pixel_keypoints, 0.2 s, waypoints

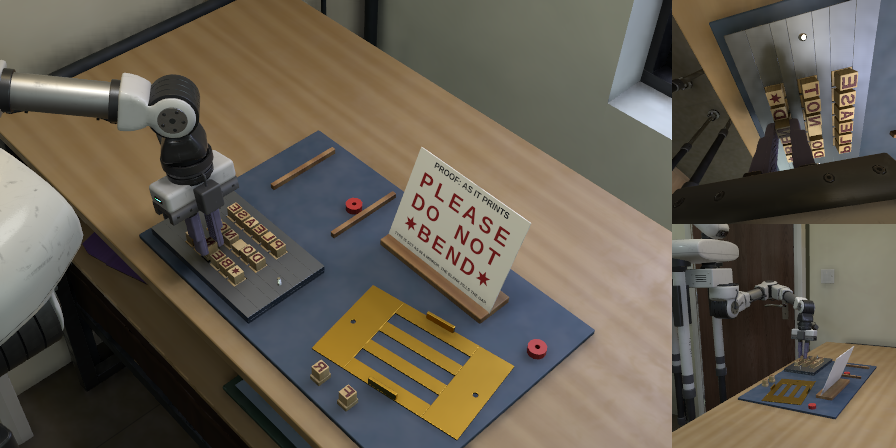R -181 24 1347, 12 78 61, 74 -48 47, 16. Base. Camera 1036, 0 -70 -72

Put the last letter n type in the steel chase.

R355426503367533505379523500 B500500500
